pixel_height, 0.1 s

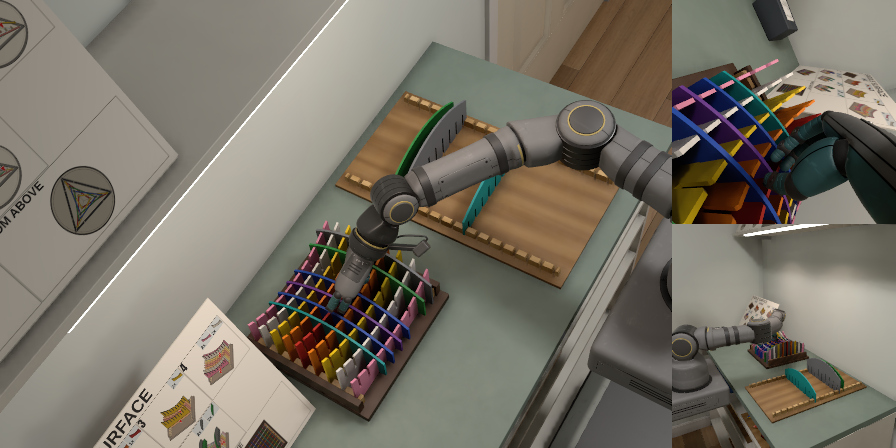R -172 1351 744, -30 95 11, -53 -7 -85, 12, tips 12 27 104, 18 51 105, 4 52 105. Base. Camera 1453, -11 83 55, 99 14 0

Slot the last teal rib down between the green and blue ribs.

R342288137500501500501t500499500i500499500m500500500 B500500500
